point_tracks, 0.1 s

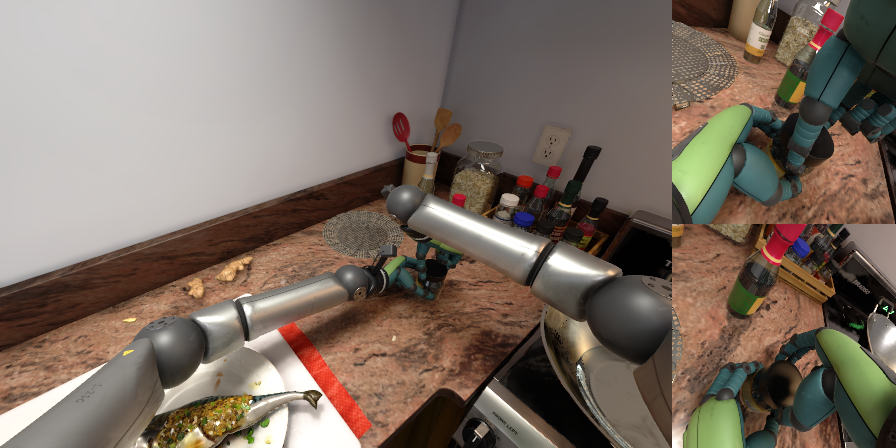R 223 100 695, 1 83 56, 95 -18 26, 51, tips 0 12 123, 26 76 125, 9 81 126, -10 43 56, -22 42 51. L 221 142 720, 87 47 15, -15 55 -82, 53, tips 11 -12 124, 24 -79 126, 7 -80 126, -10 -43 55, -22 -42 50. Camera 1470, 0 -83 -56
0: (441.7, 223.3, 0.628)
1: (418.2, 269.9, 0.685)
2: (444.9, 263.0, 0.704)
3: (0.000, 0.012, 0.123)
4: (0.026, 0.076, 0.125)
5: (0.009, 0.081, 0.126)
6: (-0.010, 0.043, 0.056)
7: (-0.022, 0.042, 0.051)
10: (384.7, 260.2, 0.702)
11: (428.9, 293.8, 0.690)
12: (425.6, 272.2, 0.750)
13: (0.011, -0.012, 0.124)
14: (0.024, -0.079, 0.126)
15: (0.007, -0.080, 0.126)
16: (-0.010, -0.043, 0.055)
17: (-0.022, -0.042, 0.050)

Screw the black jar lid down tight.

0: (442.3, 223.4, 0.628)
1: (422.0, 270.3, 0.684)
2: (441.7, 262.7, 0.705)
3: (0.027, 0.058, 0.109)
4: (0.022, 0.058, 0.120)
5: (0.005, 0.057, 0.118)
6: (-0.011, 0.043, 0.055)
7: (-0.021, 0.041, 0.051)
10: (384.5, 260.3, 0.702)
11: (428.3, 291.4, 0.697)
12: (425.6, 274.2, 0.745)
13: (0.020, -0.061, 0.108)
14: (0.021, -0.052, 0.119)
15: (0.005, -0.051, 0.116)
16: (-0.010, -0.042, 0.056)
17: (-0.022, -0.042, 0.051)
